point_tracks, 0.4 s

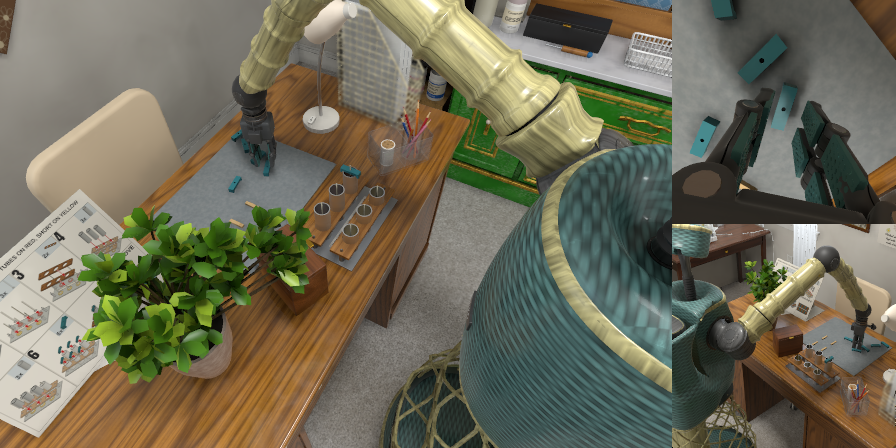R -209 -198 1246, 3 60 80, 100 4 -7, 30. Base. Camera 942, -3 -59 -80
0: (256.6, 123.8, 1.149)
1: (255.5, 155.6, 1.247)
2: (272.5, 156.0, 1.244)
base: (0.000, 0.000, 0.000)

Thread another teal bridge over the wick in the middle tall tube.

0: (257.3, 127.0, 1.159)
1: (256.2, 158.2, 1.257)
2: (273.0, 158.7, 1.253)
